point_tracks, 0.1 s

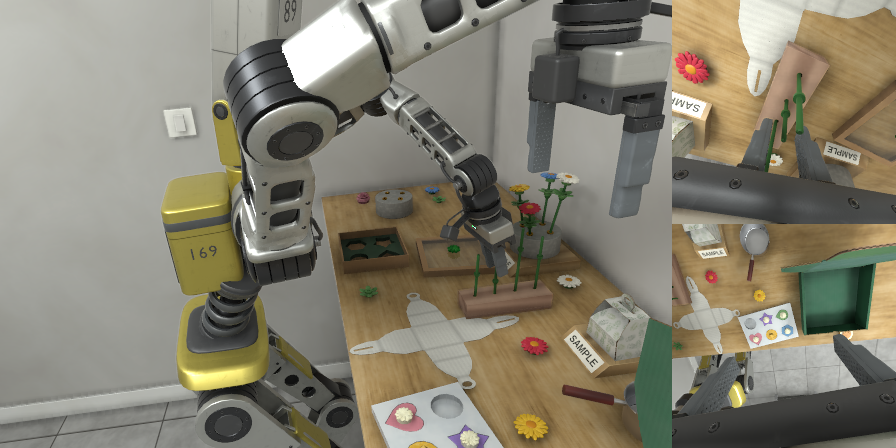R 224 -42 452, 9 90 43, 21 40 -89, 110. L 320 82 968, 34 81 47, -26 -40 88, 28. Base. Camera 1418, -9 -90 -43
0: (594.3, 40.8, 0.400)
1: (535.5, 157.7, 0.510)
2: (628.6, 203.2, 0.394)
10: (483.5, 214.9, 0.912)
11: (489.1, 258.7, 0.989)
12: (502.2, 270.2, 0.947)
base: (0.000, 0.000, 0.000)

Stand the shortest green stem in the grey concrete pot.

0: (594.2, 40.7, 0.400)
1: (535.4, 157.7, 0.510)
2: (628.5, 203.1, 0.394)
10: (483.2, 218.3, 0.915)
11: (488.9, 261.7, 0.992)
12: (502.0, 273.3, 0.950)
